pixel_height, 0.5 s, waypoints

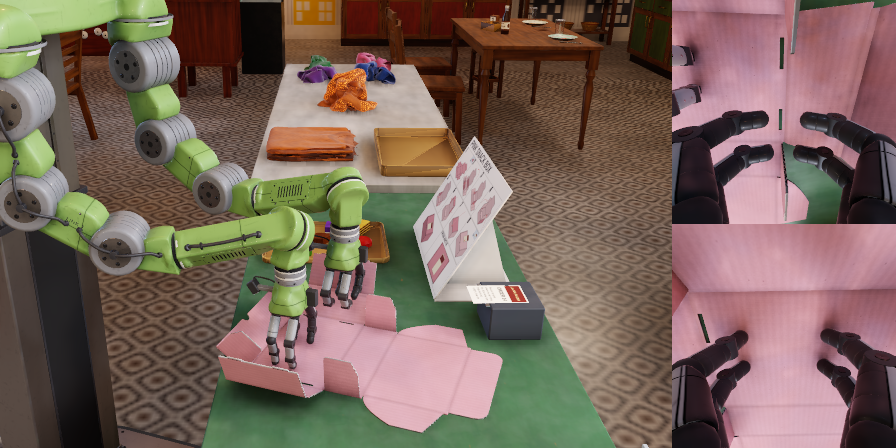R -78 780 1228, 2 100 0, 33 -1 94, 73, tips 19 -44 146, 18 45 146, -18 44 147, -18 -46 146. L 21 749 1356, -1 100 0, 34 0 94, 27, tips 18 22 131, 18 -22 131, -18 -17 129, -18 17 130. Base. Camera 797, 0 39 92, 100 -1 0

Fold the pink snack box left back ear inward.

R288354001500500502485t500500500i500488500m500500500r500505501 L376306051500500499497t500498500i500502500m500498501r500503501 B500500500
